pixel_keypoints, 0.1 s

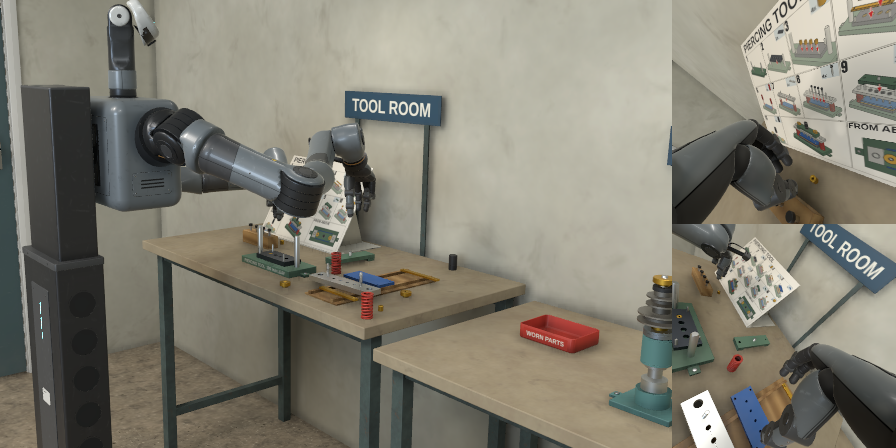R 54 -41 2061, 0 98 21, 38 -19 91, 69, tips 17 4 124, 27 89 125, 6 89 125, -13 40 66. L -186 -30 2554, -2 97 25, 10 25 -96, 19, tips 17 -29 123, 25 -64 125, 6 -65 125, -13 -40 67. Base. Camera 1393, 1 -98 -20

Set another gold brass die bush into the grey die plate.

R520408500514480502525471498t500500500i500500500m500500500r500500500 L444446508444502508442497508t500500500i500499500r500500500 B500500500
